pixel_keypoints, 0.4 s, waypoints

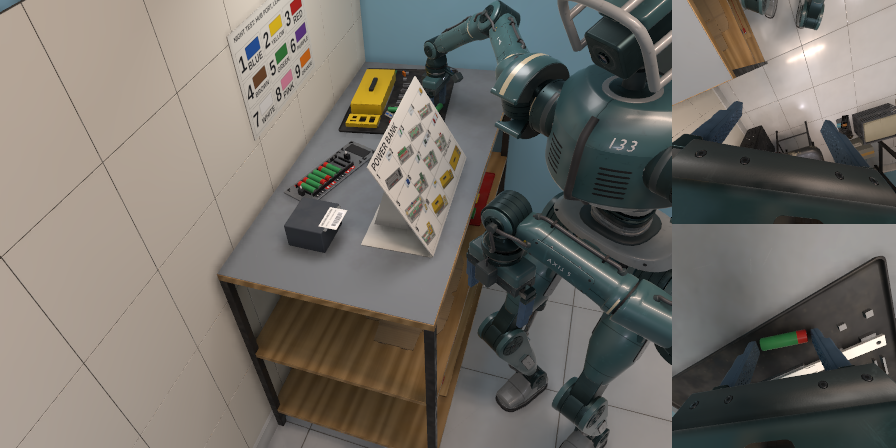R 334 -392 1855, 13 72 68, -55 62 -55, 73. L 292 136 1012, 13 72 68, 55 52 -66, 110. Base. Camera 1044, -13 -72 -68

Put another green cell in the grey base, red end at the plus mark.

R599275500604315498593332502 L664542500 B500500500
